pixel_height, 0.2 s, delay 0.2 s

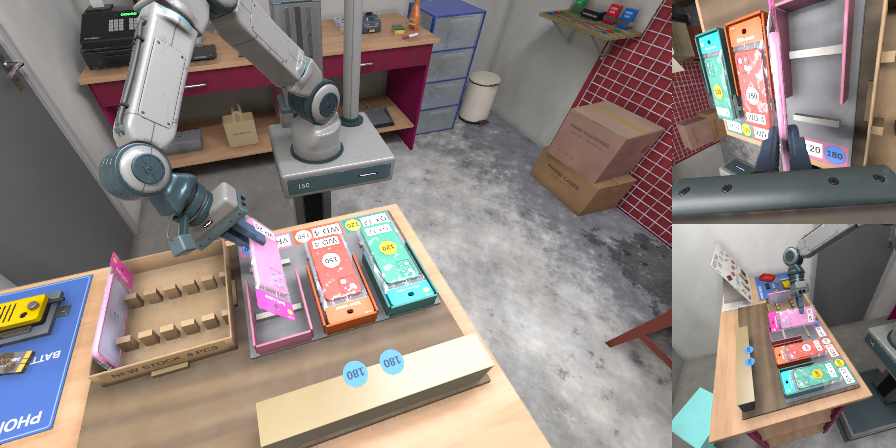R -153 451 384, 54 83 15, -79 56 -25, 10. Base. Camera 595, -1 73 69, 100 1 0

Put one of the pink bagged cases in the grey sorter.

R264249114502500501497 B500500500
